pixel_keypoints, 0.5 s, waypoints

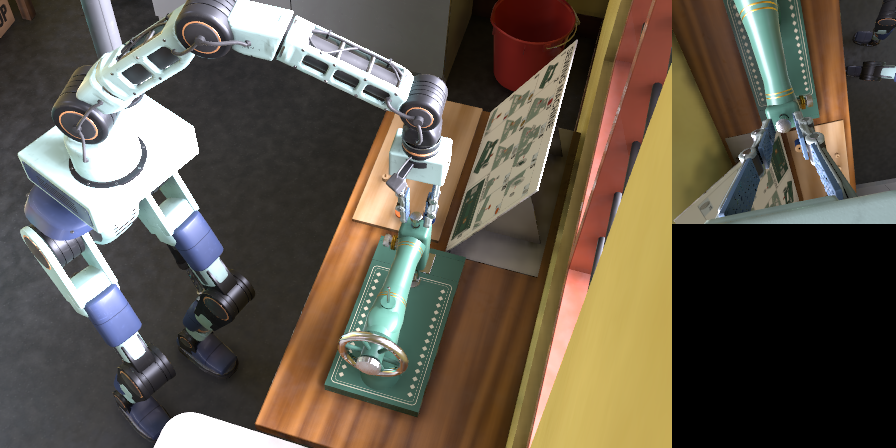R 145 -20 1644, 3 60 80, -96 -22 20, 30. Base. Camera 1547, -2 -60 -80

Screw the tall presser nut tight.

R582419499589471509571495490 B500500500
